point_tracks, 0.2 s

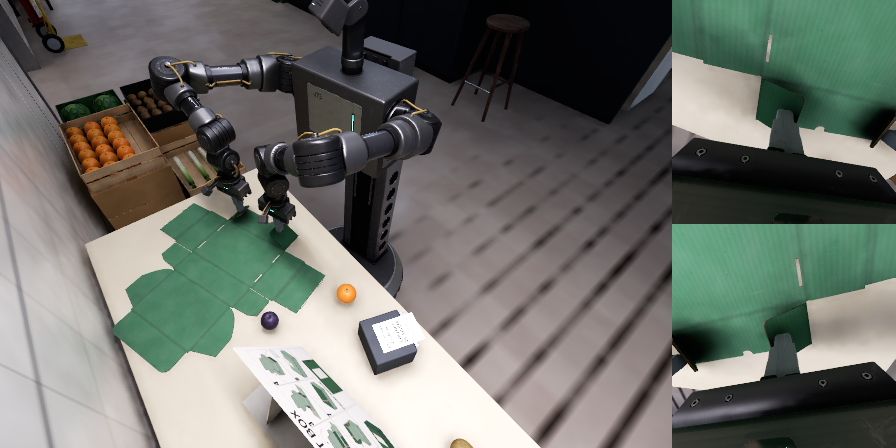R -329 -57 1192, 4 67 74, -84 -37 38, 0. L -184 12 1133, -4 64 77, -85 -43 31, 0. Base. Camera 921, 1 -66 -75
0: (229.9, 179.7, 1.103)
1: (241.2, 207.5, 1.188)
2: (236.9, 205.5, 1.196)
10: (275.2, 201.3, 1.041)
11: (276.1, 225.3, 1.136)
12: (280.9, 228.0, 1.129)
base: (0.000, 0.000, 0.000)

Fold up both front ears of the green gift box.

0: (219.0, 170.3, 1.071)
1: (232.1, 199.9, 1.154)
2: (227.7, 197.9, 1.163)
10: (275.5, 197.3, 0.994)
11: (275.7, 222.1, 1.090)
12: (280.8, 224.9, 1.085)
